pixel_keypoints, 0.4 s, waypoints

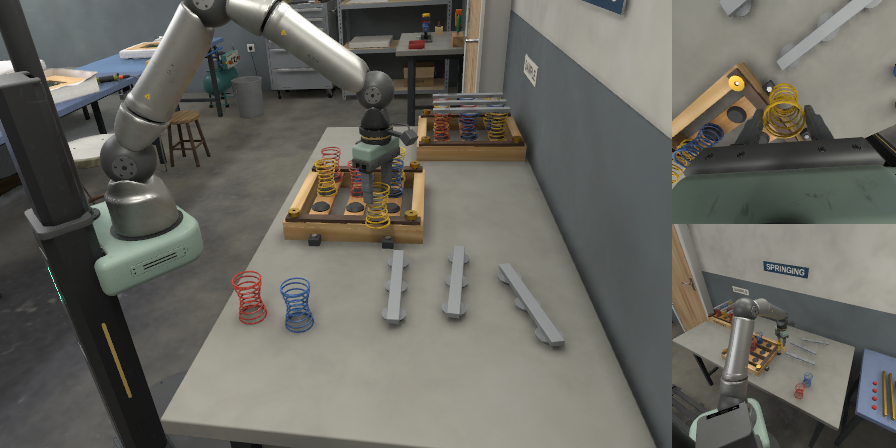R 91 -70 1094, 6 87 48, -64 41 -66, 57. Base. Camera 628, -6 -87 -48

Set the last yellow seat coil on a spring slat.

R550353575559419567543434576 B500500500
